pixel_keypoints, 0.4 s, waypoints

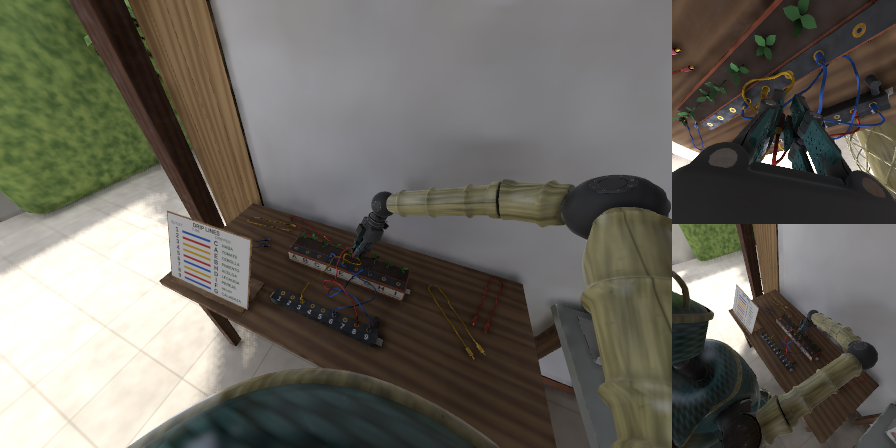R 92 109 886, -30 76 58, 25 65 -72, 12. Base. Head 23 42. Camera 864, 0 -75 -66

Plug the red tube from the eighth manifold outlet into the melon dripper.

R534507496522537492523543502 B500500500
